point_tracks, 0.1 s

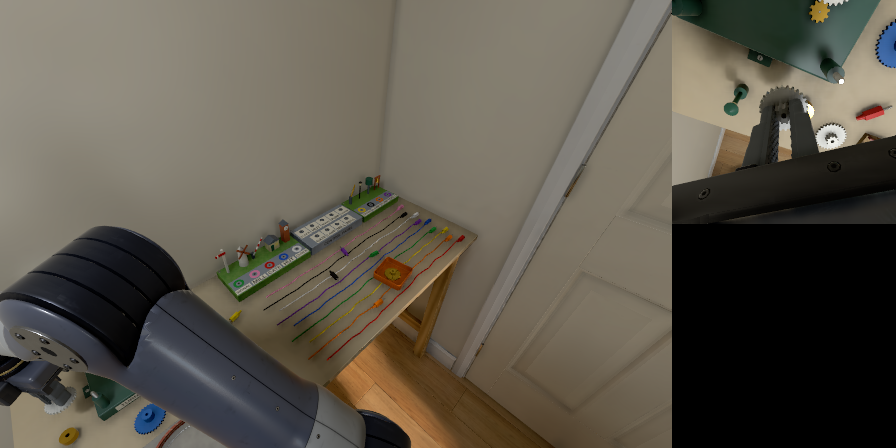R -494 304 528, -1 79 61, 99 8 -8, 13. Base. Camera 1428, 0 -79 -62
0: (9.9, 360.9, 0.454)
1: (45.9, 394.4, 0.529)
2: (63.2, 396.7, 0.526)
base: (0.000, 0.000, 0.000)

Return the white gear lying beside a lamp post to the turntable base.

0: (38.1, 333.1, 0.467)
1: (73.0, 369.9, 0.542)
2: (83.3, 371.2, 0.540)
